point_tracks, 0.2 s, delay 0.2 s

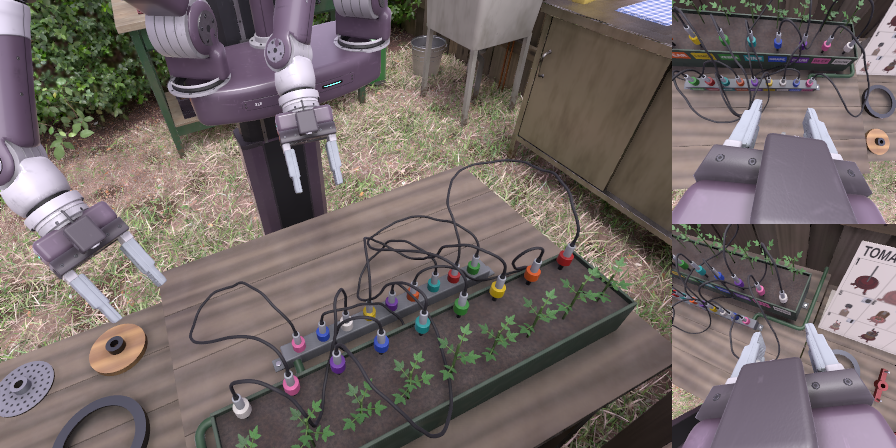R -270 95 542, 60 78 21, -58 59 -56, 60. L -31 -73 701, 22 97 5, -97 23 -13, 60. Base. Camera 706, -6 -71 -70
0: (68.5, 224.8, 0.517)
1: (158.4, 274.4, 0.564)
2: (107.6, 315.5, 0.519)
10: (301.3, 112.8, 0.695)
11: (294.3, 186.0, 0.696)
12: (339.3, 176.1, 0.706)
base: (0.000, 0.000, 0.000)

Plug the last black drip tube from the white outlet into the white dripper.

done
